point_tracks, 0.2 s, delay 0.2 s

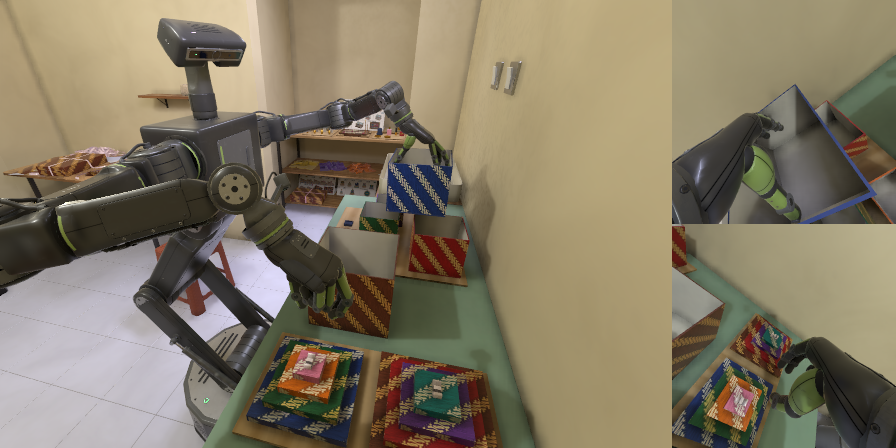R -29 130 485, -1 88 48, 97 13 -22, 38, tips 15 20 124, 24 74 126, 6 73 125, -10 40 66, -22 39 60. L 252 -179 925, 0 89 46, -95 -14 27, 96, tips 4 20 118, 21 -106 124, 3 -134 117, -13 -107 122, -28 -104 102. Base. Camera 581, 0 -88 -47
0: (315.5, 240.1, 0.428)
1: (300.3, 300.2, 0.491)
2: (334.6, 306.9, 0.479)
3: (0.015, 0.020, 0.124)
4: (0.024, 0.074, 0.126)
5: (0.006, 0.073, 0.125)
6: (-0.010, 0.040, 0.066)
7: (-0.022, 0.039, 0.060)
10: (421.9, 124.3, 0.869)
11: (397.8, 163.2, 0.941)
12: (436.6, 166.4, 0.909)
13: (0.004, 0.020, 0.118)
14: (0.021, -0.106, 0.124)
15: (0.003, -0.134, 0.117)
16: (-0.013, -0.107, 0.122)
17: (-0.028, -0.104, 0.102)
base: (0.000, 0.000, 0.000)

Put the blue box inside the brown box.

0: (315.5, 240.2, 0.428)
1: (300.4, 300.4, 0.491)
2: (334.6, 307.0, 0.479)
3: (0.015, 0.021, 0.124)
4: (0.024, 0.074, 0.125)
6: (-0.010, 0.041, 0.066)
7: (-0.021, 0.039, 0.060)
10: (407.4, 124.3, 0.795)
11: (382.4, 166.6, 0.866)
12: (423.9, 170.2, 0.835)
13: (0.004, 0.030, 0.112)
15: (0.003, -0.145, 0.109)
